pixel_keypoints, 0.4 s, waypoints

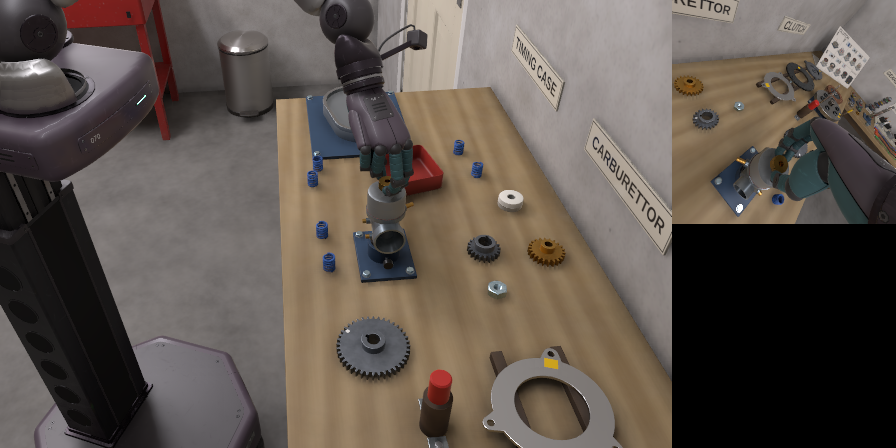R 77 -66 892, 1 76 65, 41 59 -69, 20, tips 15 28 124, 24 63 126, 6 63 125, -10 42 56, -22 41 51. Base. Camera 687, -2 -76 -65

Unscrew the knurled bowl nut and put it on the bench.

R554324500559416503542444495t499495500i500507500m500508500r500498505l501498504 B500500500
